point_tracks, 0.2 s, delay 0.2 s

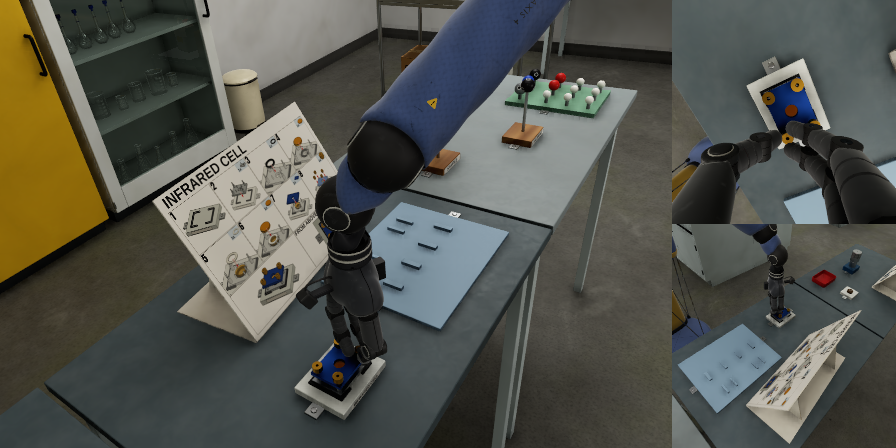R 37 190 826, 10 82 57, -44 -47 76, 3, tips 0 -14 177, 15 12 178, -15 11 179. Camera 684, -10 -82 -57
0: (352.9, 287.5, 0.759)
1: (362.5, 350.4, 0.818)
2: (355.5, 340.9, 0.835)
3: (0.000, -0.014, 0.177)
4: (0.015, 0.012, 0.178)
5: (-0.015, 0.011, 0.179)

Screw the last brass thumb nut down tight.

0: (350.2, 287.8, 0.759)
1: (354.1, 350.6, 0.819)
2: (358.6, 341.1, 0.834)
3: (0.000, -0.007, 0.174)
4: (0.015, 0.008, 0.177)
5: (-0.015, 0.006, 0.176)
